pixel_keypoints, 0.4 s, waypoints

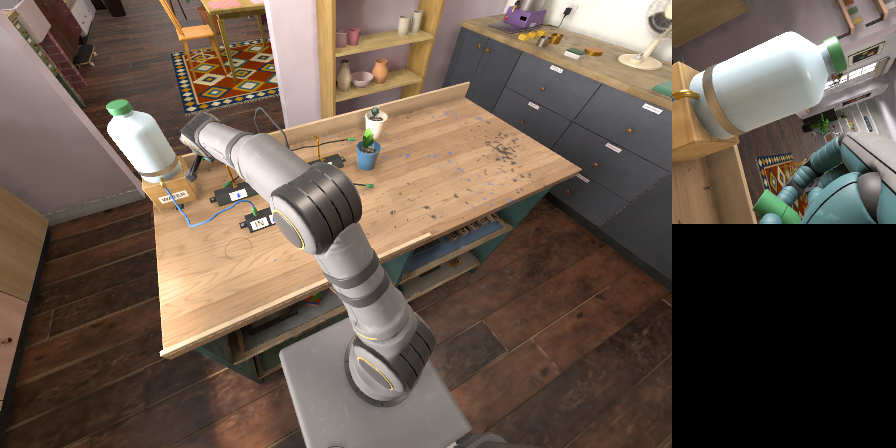R -339 -180 670, -3 20 98, -79 -60 10, 3, tips 17 27 91, 16 46 92, 5 38 53. Base. Head -25 52. Camera 631, 0 -61 -79

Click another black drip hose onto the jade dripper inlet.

R347395630382412607379409607t501523486i505479484 B500500500
